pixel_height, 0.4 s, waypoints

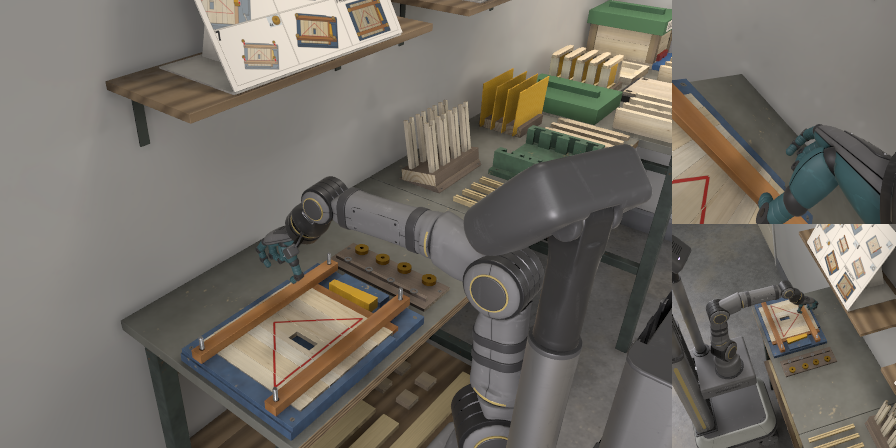R -108 711 969, 0 100 0, -76 0 65, 36, tips 14 5 98, 13 71 95, 6 36 62. Base. Camera 807, 0 53 85, 100 1 0

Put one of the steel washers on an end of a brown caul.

R336238085500500500482t500512493i501487497m500500500
